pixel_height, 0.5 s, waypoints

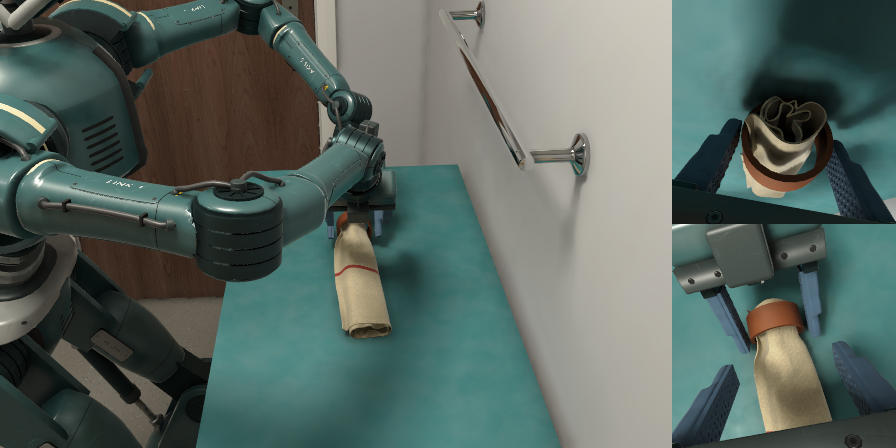R 18 593 1012, 1 81 59, 100 -1 -1, 78. L 13 648 1061, 1 82 -57, 100 -1 1, 68. Base. Camera 679, -1 51 86, 100 3 0

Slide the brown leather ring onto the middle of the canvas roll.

R357222069 L353225028514500500500
